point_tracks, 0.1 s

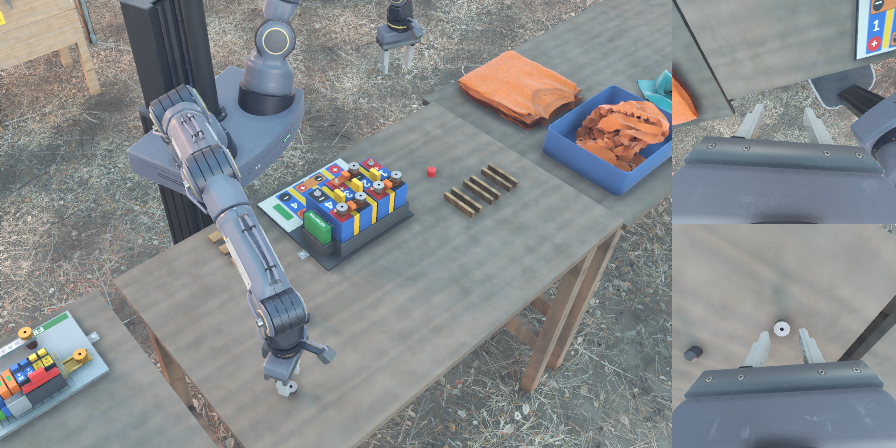R -94 310 1311, 0 69 72, -34 68 -65, 42. L 166 -432 1796, 0 69 72, -93 26 -25, 58. Base. Camera 1213, 0 -69 -72
0: (284.7, 344.5, 1.225)
1: (293.8, 365.4, 1.331)
2: (281.9, 391.2, 1.291)
10: (398.5, 25.2, 1.709)
11: (382.5, 67.9, 1.786)
12: (408.3, 62.3, 1.805)
base: (0.000, 0.000, 0.000)

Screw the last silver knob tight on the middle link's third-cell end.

0: (284.8, 346.4, 1.227)
1: (293.9, 366.8, 1.334)
2: (281.9, 393.3, 1.292)
10: (398.6, 25.3, 1.709)
11: (382.5, 67.9, 1.786)
12: (408.4, 62.3, 1.806)
